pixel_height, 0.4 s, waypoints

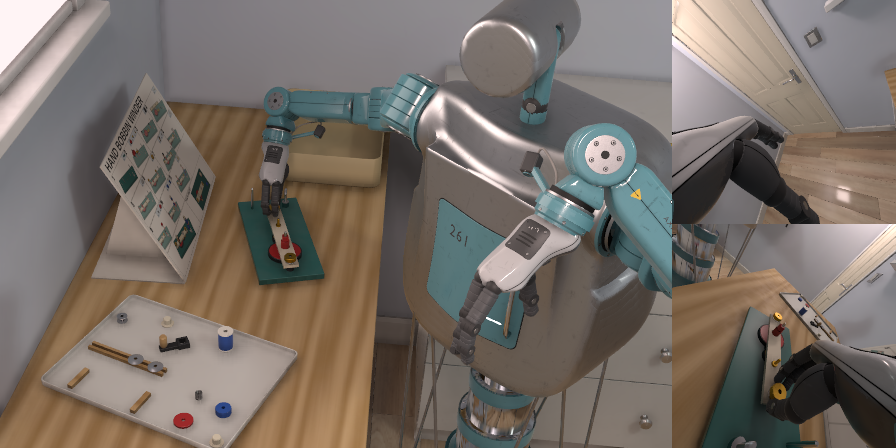R -81 1134 1779, -1 100 0, -23 -1 -97, 23, tips 15 28 125, 24 66 125, 7 65 125. L 215 684 839, 0 100 0, 76 0 65, 96, tips 15 12 123, 21 -106 124, 4 -106 125. Base. Camera 1188, 3 55 83, 100 -5 0

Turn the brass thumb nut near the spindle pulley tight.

R273205054500462499482t500509497i500495499m499496499 L496326504
